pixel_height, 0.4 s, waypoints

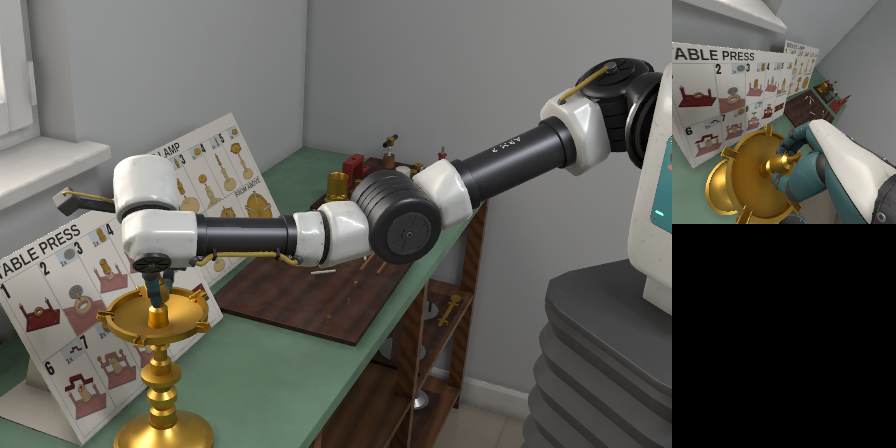R -219 569 993, 0 100 0, 0 0 100, 24, tips 14 28 124, 23 67 125, 6 66 125, -10 43 56, -22 42 51. Base. Camera 834, 2 41 91, 100 -5 0

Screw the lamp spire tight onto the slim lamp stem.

R157290266500474500509t500494500i500506500m500506500r500500500l501499501 B500500500
